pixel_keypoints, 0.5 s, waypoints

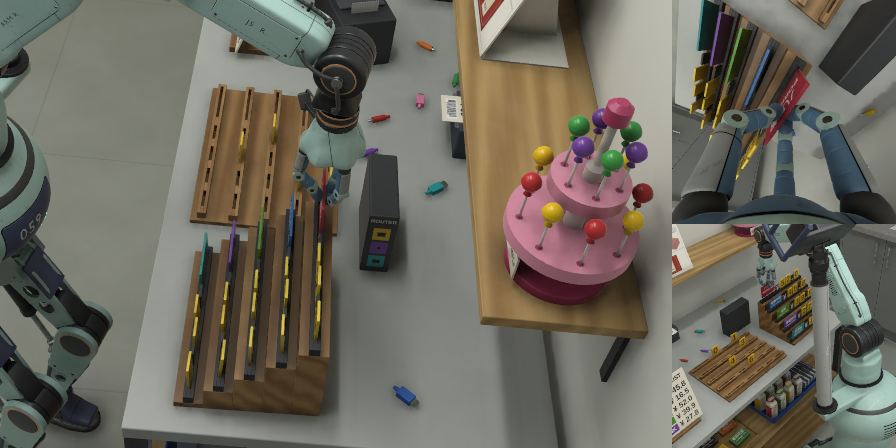R -16 -45 1514, -11 67 73, 99 9 6, 0, tips 0 -9 146, 6 4 145, -4 4 146. Base. Camera 2132, 11 -67 -73

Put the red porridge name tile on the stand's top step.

R496370502470454501505459503t500527483i470482472m529482471 B500500500
